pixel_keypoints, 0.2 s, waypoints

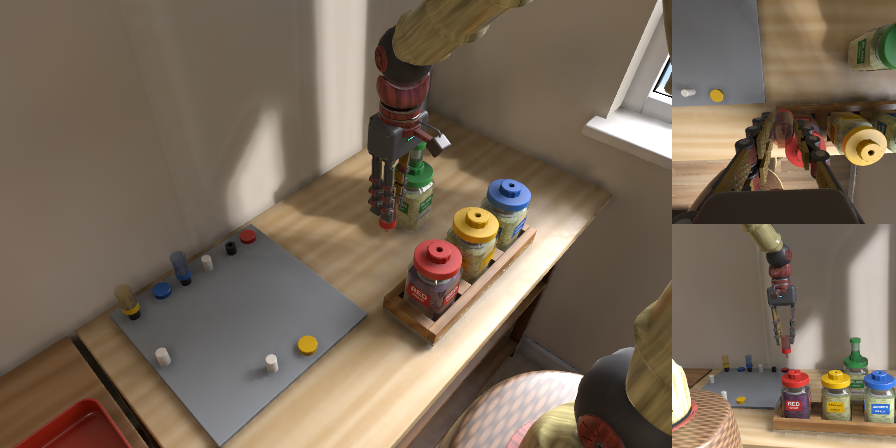R 96 -39 873, 0 71 70, 70 -50 51, 30. Base. Camera 854, -1 -72 -70

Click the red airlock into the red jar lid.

R595393480579485484593469479
